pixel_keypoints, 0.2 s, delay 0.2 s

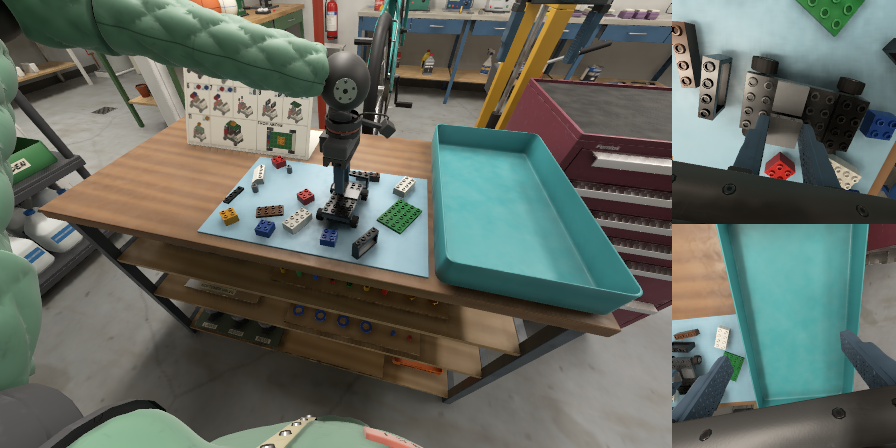R 377 -319 470, 0 69 72, 99 8 -8, 110. L 13 -94 572, 0 69 72, -31 68 -66, 31. Camera 416, 0 -69 -72

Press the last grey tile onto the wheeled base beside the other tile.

R741124501662245501733248501 L505368510502445527505437491
